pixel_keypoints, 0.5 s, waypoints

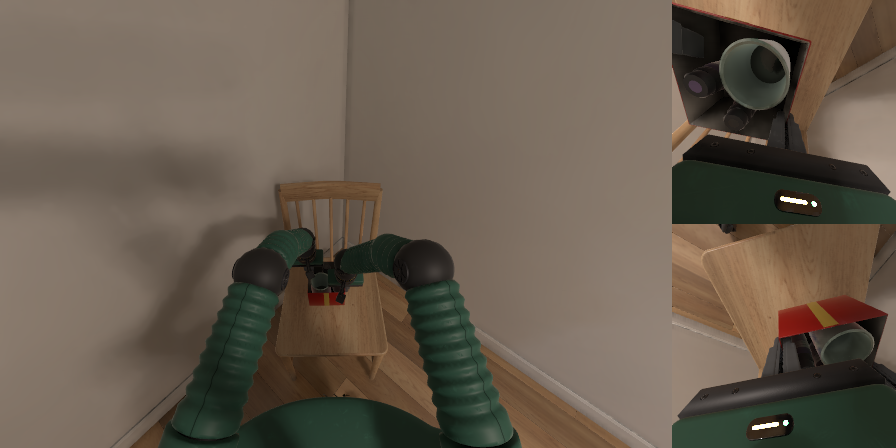R 30 230 948, 0 48 88, -100 1 -1, 2. L -99 175 1000, 0 49 87, -100 1 -1, 2. Base. Head 0 48. Camera 1507, 0 -67 -75

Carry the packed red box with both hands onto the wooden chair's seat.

R506593586507606577504606577 L471565582473580574475580574 B500500500
